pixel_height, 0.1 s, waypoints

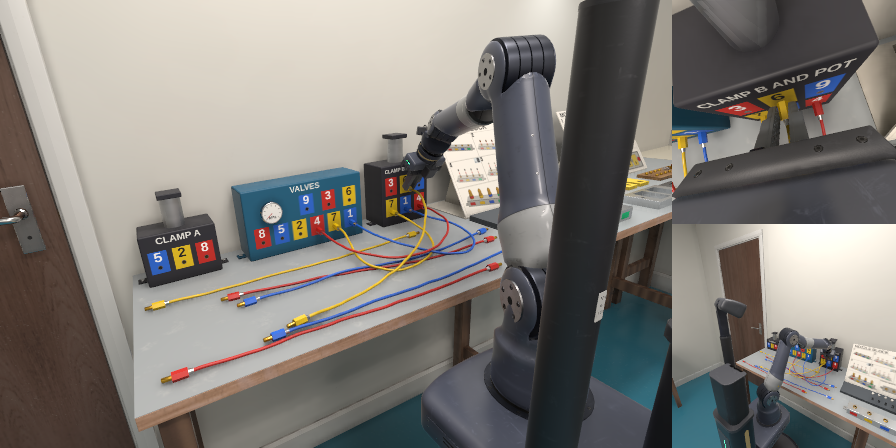R 199 275 1101, -30 78 55, 88 1 47, 15. Base. Camera 398, -2 33 94, 100 7 0

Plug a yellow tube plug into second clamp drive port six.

R406183123503501501486 B501500500
